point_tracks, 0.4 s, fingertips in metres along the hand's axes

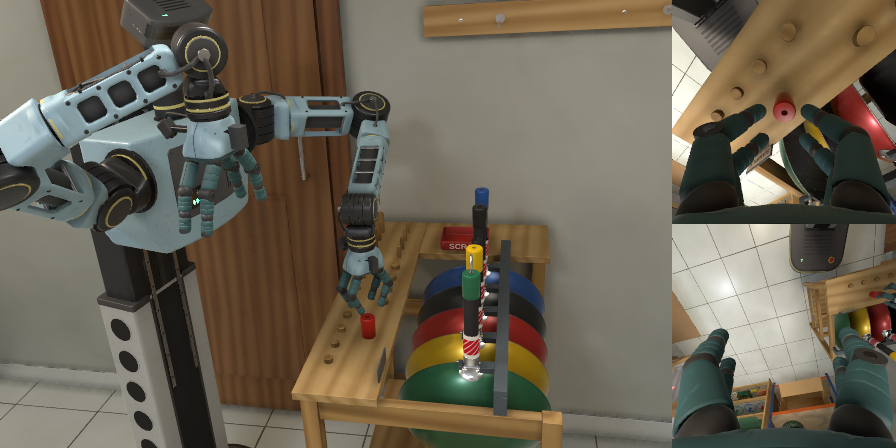R -159 -24 961, 8 91 41, 46 -40 80, 112, tips 19 -66 131, 19 66 131, -19 66 131, -19 -66 131. L 66 170 1479, 8 91 40, 85 -28 44, 35, tips 19 25 131, 19 -26 131, -19 -25 131, -19 26 131. Base. Camera 847, -8 -91 -40
0: (210.2, 124.8, 0.913)
1: (194.6, 224.9, 0.909)
2: (249.4, 190.0, 1.014)
3 thumb: (0.019, -0.066, 0.131)
4 index: (0.019, 0.066, 0.131)
5 middle: (-0.019, 0.066, 0.131)
6 ring: (-0.019, -0.066, 0.131)
10: (361.5, 251.5, 1.431)
11: (375.6, 296.4, 1.491)
12: (354.7, 304.6, 1.467)
13 thumb: (0.019, 0.025, 0.131)
14 index: (0.019, -0.026, 0.131)
15 middle: (-0.019, -0.025, 0.131)
16 ring: (-0.019, 0.026, 0.131)
base: (0.000, 0.000, 0.000)

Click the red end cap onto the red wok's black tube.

0: (210.4, 124.8, 0.913)
1: (194.7, 224.9, 0.909)
2: (249.5, 190.0, 1.014)
10: (363.1, 271.1, 1.450)
11: (374.4, 315.6, 1.508)
12: (358.7, 322.0, 1.489)
13 thumb: (0.019, 0.017, 0.131)
14 index: (0.019, -0.020, 0.131)
15 middle: (-0.019, -0.018, 0.131)
16 ring: (-0.019, 0.018, 0.131)
